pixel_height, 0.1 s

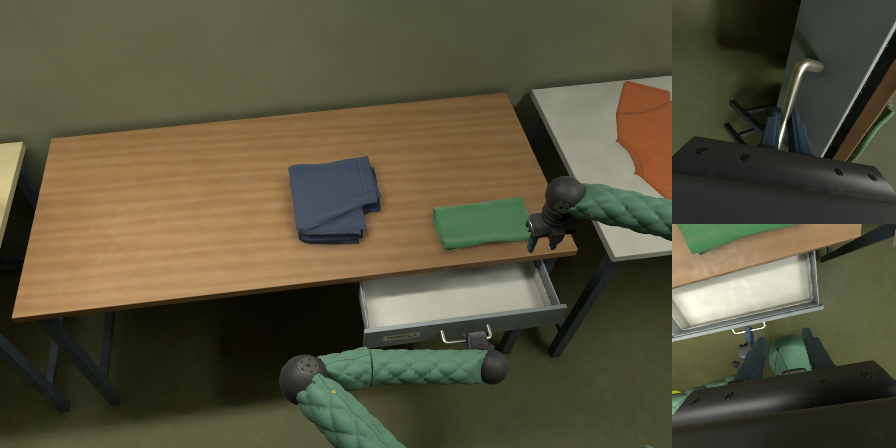R 518 1295 900, 0 100 0, 99 0 14, 50. L 357 1614 788, -10 70 71, -10 -72 69, 12. Base. Camera 1656, -1 80 60, 100 2 0

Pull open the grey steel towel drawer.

R541245361 L469347042499501500488 B500500500
